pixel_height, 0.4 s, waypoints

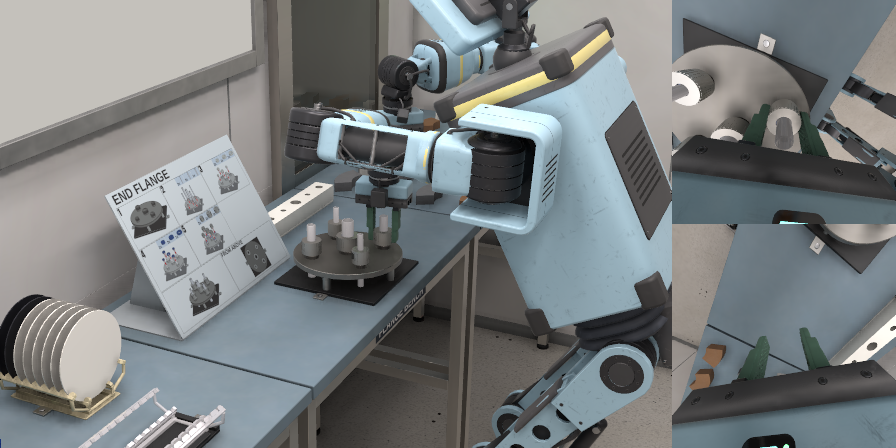R 134 742 2216, 0 100 -1, -95 -1 -31, 44. L 96 828 1993, 0 100 0, 95 0 -32, 39. Base. Camera 908, 0 37 93, 100 1 0

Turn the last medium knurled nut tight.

R395162165500500499500 L382234080500500500510 B501500500
